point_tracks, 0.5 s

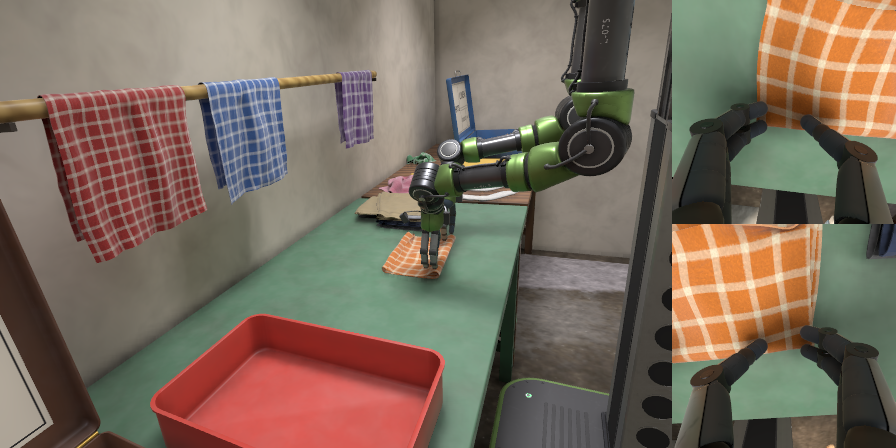R 339 25 1272, 9 93 36, 41 -37 84, 36, tips 0 -27 146, 12 26 147, -12 26 147. L 257 93 1101, 7 95 32, 41 -32 86, 36, tips 0 27 146, 12 -26 147, -12 -26 147. Base. Camera 521, -10 -94 -33
0: (445.5, 193.9, 1.228)
1: (443.4, 234.7, 1.249)
2: (446.8, 227.6, 1.296)
3: (0.000, -0.027, 0.146)
4: (0.012, 0.026, 0.147)
5: (-0.012, 0.026, 0.147)
10: (431.8, 215.0, 1.063)
11: (433.6, 253.9, 1.126)
12: (429.2, 262.1, 1.077)
13: (0.000, 0.027, 0.146)
14: (0.012, -0.026, 0.147)
15: (-0.012, -0.026, 0.147)
base: (0.000, 0.000, 0.000)

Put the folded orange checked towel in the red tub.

0: (444.5, 198.0, 1.236)
1: (443.3, 238.5, 1.255)
2: (446.5, 231.4, 1.302)
4: (0.012, 0.026, 0.146)
5: (-0.012, 0.026, 0.146)
10: (431.3, 219.9, 1.069)
11: (433.9, 258.4, 1.130)
12: (429.7, 266.8, 1.082)
13: (0.000, 0.027, 0.145)
